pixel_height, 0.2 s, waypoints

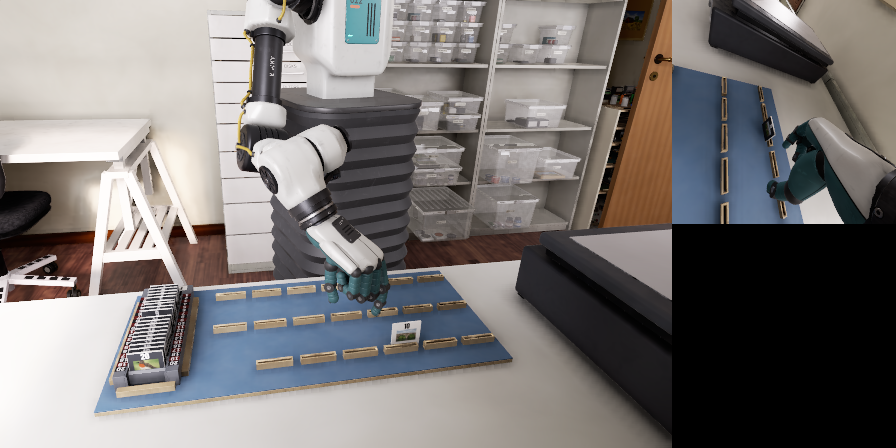R 37 371 572, -1 100 0, 90 1 -44, 35, tips 15 12 125, 15 81 126, 6 43 74, -10 41 66, -21 39 59. Base. Camera 460, 1 39 92, 100 -2 0

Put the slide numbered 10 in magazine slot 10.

R382302088500459499499t500499500i500500500m500500500r500500499l500500500 B500500500
